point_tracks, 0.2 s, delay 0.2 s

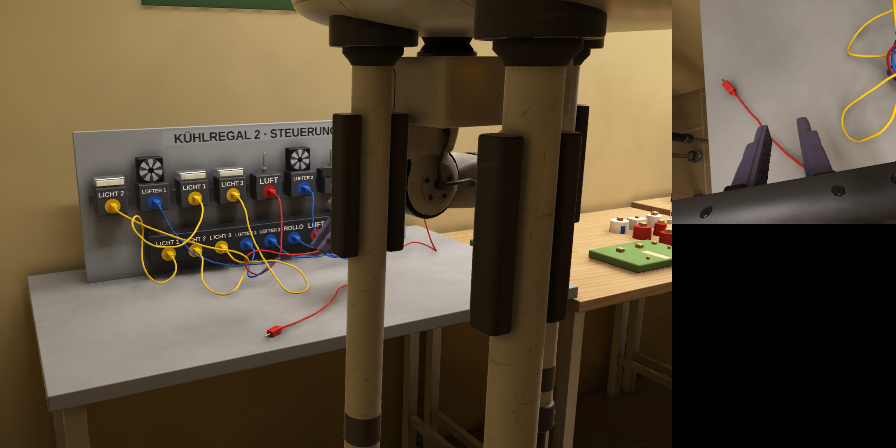R -32 45 1392, -59 80 -7, -41 -22 89, 28. Base. Camera 508, 0 -97 -24
0: (353.3, 199.2, 1.401)
1: (324.2, 247.3, 1.371)
2: (315.5, 241.7, 1.413)
base: (0.000, 0.000, 0.000)

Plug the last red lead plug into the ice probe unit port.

0: (322.8, 214.6, 1.347)
1: (304.9, 268.1, 1.297)
2: (288.0, 263.4, 1.328)
